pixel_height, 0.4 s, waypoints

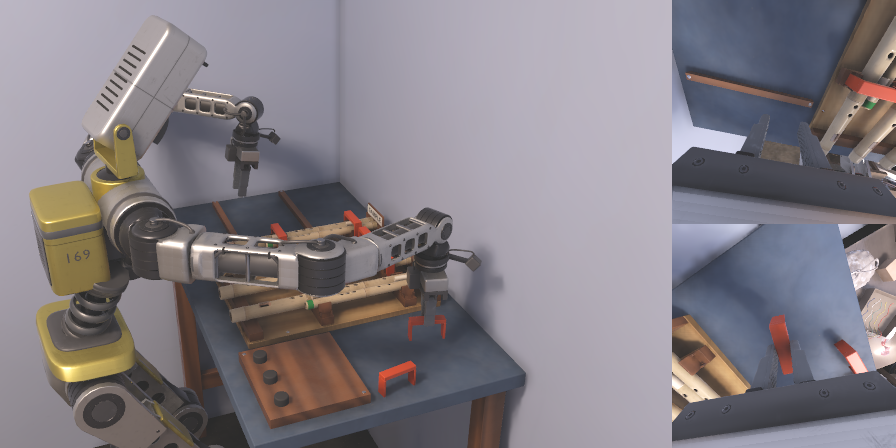R 187 904 1352, 0 100 0, 12 0 -99, 19. L -250 841 1854, -16 98 -6, 37 0 -93, 40. Base. Camera 988, 0 45 89, 100 0 0

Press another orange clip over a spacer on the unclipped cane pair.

R420282133500556500491 L239187147 B500500500
